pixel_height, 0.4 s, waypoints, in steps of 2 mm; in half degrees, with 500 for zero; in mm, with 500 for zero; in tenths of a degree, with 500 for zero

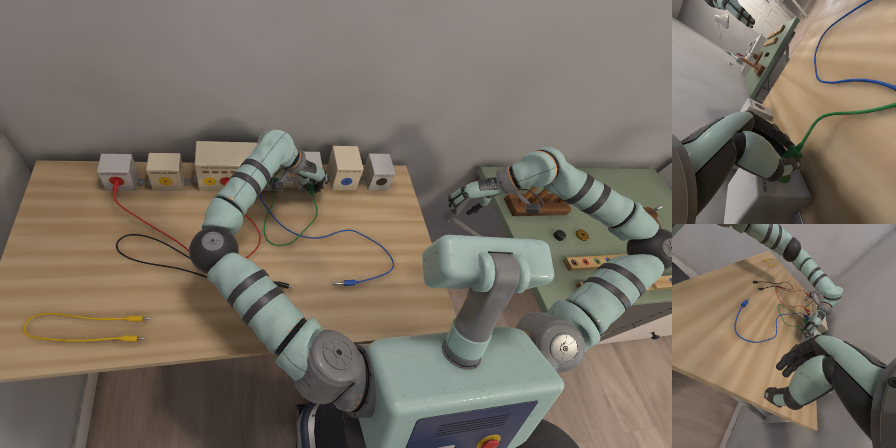R 454 690 556, -1 100 0, -100 -1 9, 26, tips 13 20 104, 18 59 105, 4 59 105. L 86 806 664, 5 99 16, -99 7 -13, 10, tips 14 -27 104, 18 -50 106, 4 -50 104. Base. Camera 1653, 16 81 56, 98 -19 0

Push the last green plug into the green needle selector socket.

R461209481500500500499t500500500i500500500m500500500 L311186423500502502490t505471486i498520492m500511495 B500500500
